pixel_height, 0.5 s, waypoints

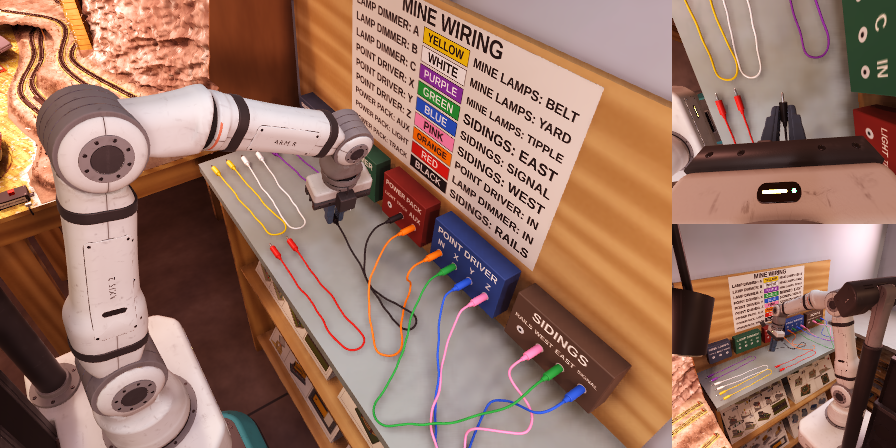R -16 659 713, -11 97 23, 92 1 39, 11. Camera 727, -1 69 72, 100 2 0

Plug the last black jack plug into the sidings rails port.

R364229106500541500489
